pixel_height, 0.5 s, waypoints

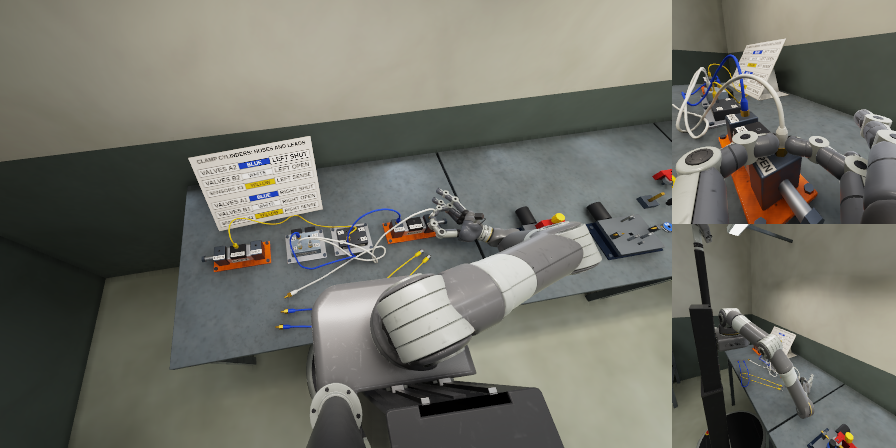R 362 898 516, -90 6 43, 43 1 90, 6, tips 0 -18 159, 30 94 176, 0 11 159, -30 94 177. Base. Head -7 62. Camera 980, 0 88 47, 100 0 0

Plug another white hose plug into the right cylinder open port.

R433213092500500500525t500488499i500516491m500516500r500517491 B500500500 E499500
